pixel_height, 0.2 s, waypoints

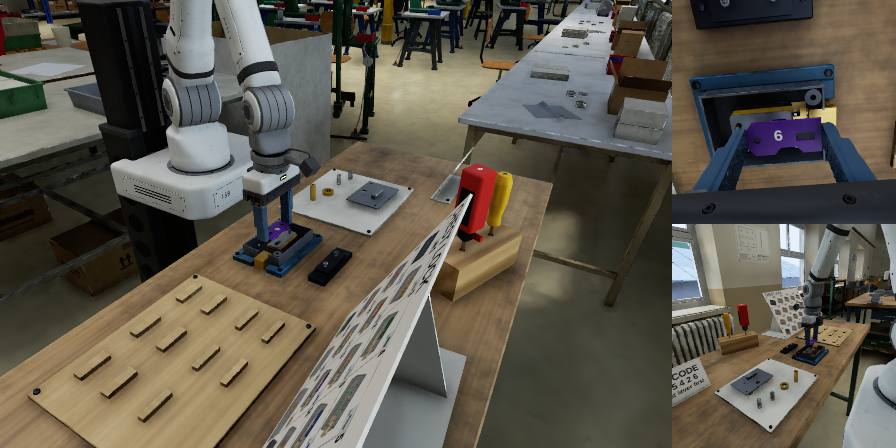R -106 429 697, 0 100 -1, -49 -1 -87, 64. Base. Camera 490, 1 52 86, 100 -2 0

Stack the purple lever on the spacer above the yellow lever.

R281226047501500500492
